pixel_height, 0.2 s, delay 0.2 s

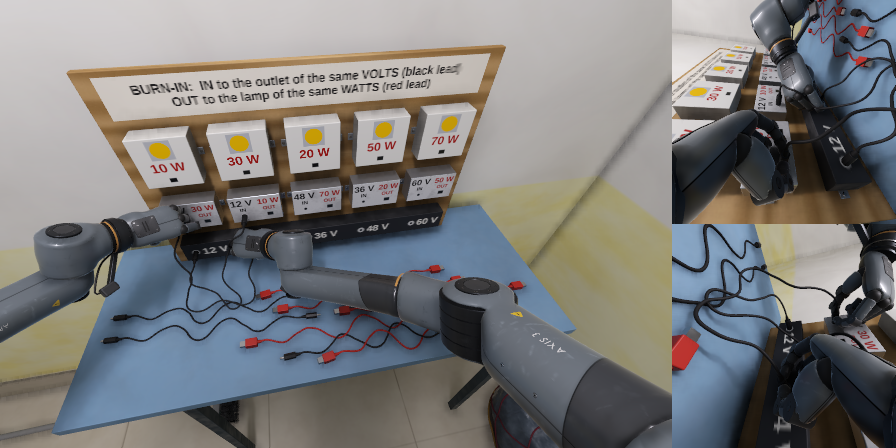R -218 596 498, -15 73 67, -98 -18 -2, 1, tips 17 33 108, 25 57 109, 6 45 64, -14 43 57. L -356 493 474, -11 67 73, -93 20 -32, 1, tips 16 -33 107, 25 -57 109, 6 -45 64, -14 -43 57. Base. Camera 671, 0 71 70, 100 0 0

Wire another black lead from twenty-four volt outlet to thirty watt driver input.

R252247074500500500517t500489501i501513500m500499511r500498510 L180227178499500500505t500504500i500497500m500500500r500500500 B500500500
